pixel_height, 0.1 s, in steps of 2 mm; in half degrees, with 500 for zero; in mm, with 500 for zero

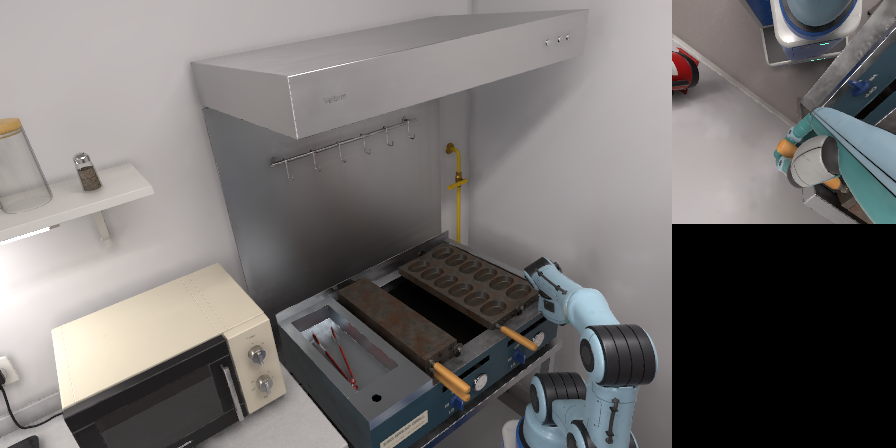R 649 971 1154, 78 36 51, -28 93 -23, 0, tips 20 60 143, 26 71 151, 5 58 148, -16 63 146, -34 75 132. Camera 1862, -5 45 89, 99 12 0

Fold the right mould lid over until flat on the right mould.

R576292474509500493500t501510495i498478492m500494497r501493497l502489497
